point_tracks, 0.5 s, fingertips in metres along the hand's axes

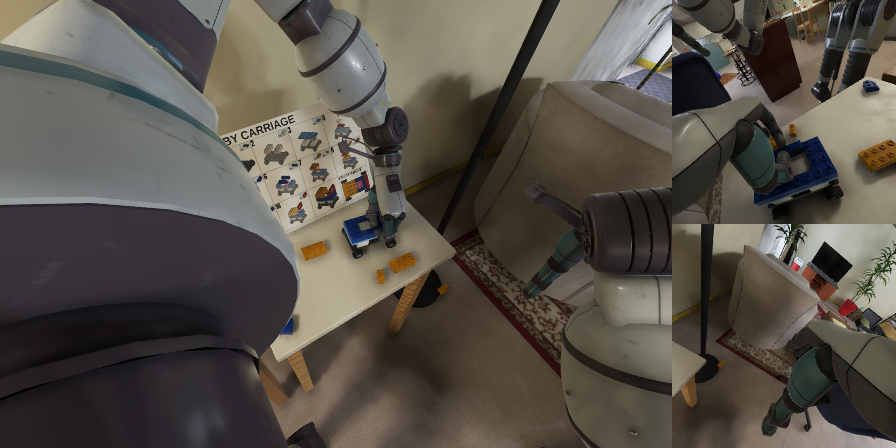R 382 76 514, 0 60 80, 85 -42 31, 119, tips 21 -14 152, 30 130 154, 6 130 155. L 104 17 772, -14 67 73, -39 -71 59, 2, tips 24 -42 134, 28 -72 136, 9 -56 78. Base. Head 58 53. Camera 1457, 0 -60 -80
0: (610.9, 226.2, 0.418)
1: (532.8, 287.5, 0.492)
2: (583.6, 249.6, 0.536)
3 thumb: (0.021, -0.014, 0.152)
4 index: (0.030, 0.130, 0.154)
5 middle: (0.006, 0.130, 0.155)
10: (388.6, 194.9, 0.685)
11: (373.9, 226.6, 0.778)
12: (377.9, 232.8, 0.765)
13 thumb: (0.024, -0.042, 0.134)
14 index: (0.028, -0.072, 0.136)
15 middle: (0.009, -0.056, 0.078)
base: (0.000, 0.000, 0.000)
head: (1.021, 0.930)

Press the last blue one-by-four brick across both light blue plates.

0: (611.1, 226.3, 0.418)
1: (533.0, 287.6, 0.493)
2: (583.7, 249.7, 0.536)
10: (388.5, 195.3, 0.685)
11: (374.1, 227.1, 0.778)
12: (377.7, 232.8, 0.766)
13 thumb: (0.025, -0.050, 0.130)
14 index: (0.029, -0.064, 0.132)
